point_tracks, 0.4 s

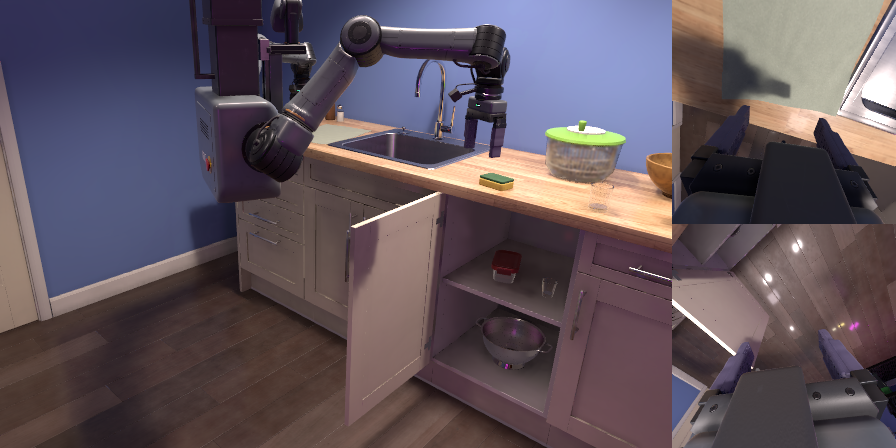R 369 -193 1354, -2 93 37, 38 35 -86, 94. L -135 -469 2295, 5 89 46, 83 22 -51, 94. Base. Camera 1433, 2 -93 -37
0: (486.7, 98.6, 1.310)
1: (467.6, 141.9, 1.403)
2: (495.2, 152.1, 1.305)
10: (301.3, 85.4, 2.240)
11: (314.2, 115.1, 2.266)
12: (293.0, 112.0, 2.324)
base: (0.000, 0.000, 0.000)

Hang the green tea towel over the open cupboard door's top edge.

0: (486.8, 98.6, 1.309)
1: (467.6, 141.9, 1.403)
2: (495.2, 152.0, 1.305)
10: (303.2, 101.6, 2.274)
11: (316.1, 130.4, 2.304)
12: (294.0, 127.4, 2.355)
